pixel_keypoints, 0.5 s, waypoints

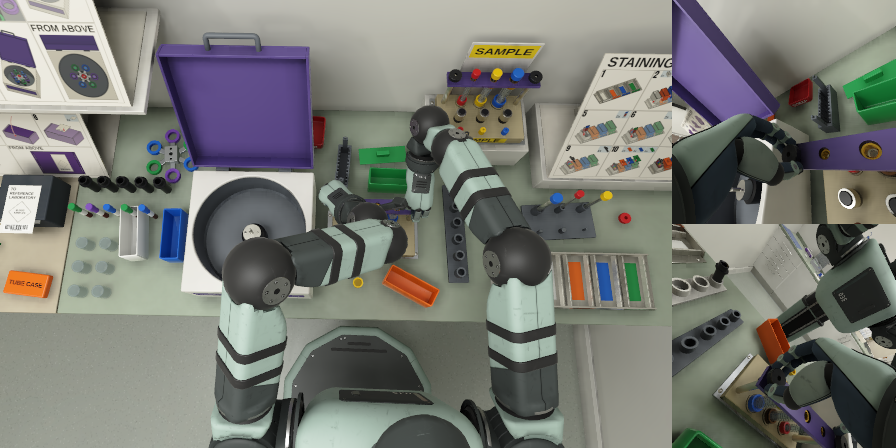R 174 -40 933, -1 25 97, -7 96 -25, 18, tips 13 24 104, 21 54 105, 6 55 105, -8 36 47. L 6 -43 935, -1 24 97, 59 79 -19, 18, tips 11 -23 105, 20 -53 106, 5 -54 105, -9 -36 47. Base. Camera 1036, 0 -25 -97

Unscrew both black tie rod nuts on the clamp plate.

R592443502587461501572481503t501498500i500503500m500502501r500500500 L504441500502483498503454502t500502499i500498499m500498500r500501501 B500500500
